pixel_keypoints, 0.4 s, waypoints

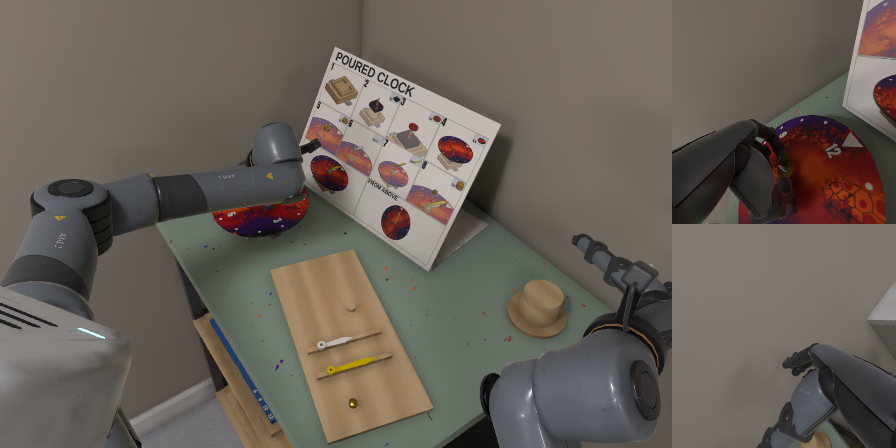R 324 34 591, 6 -55 83, 98 20 7, 96, tips 17 -13 122, 29 106 123, 6 107 125, -18 107 121. L -163 -46 1130, 0 74 68, 71 48 -52, 10, tips 17 -27 107, 25 -64 108, 6 -44 72, -13 -40 64. Camera 783, -1 -73 -68

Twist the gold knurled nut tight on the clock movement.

R849664500747529500846561500t500500500 L415392503420468503421458503t501492498i499509496m500500495r500500496
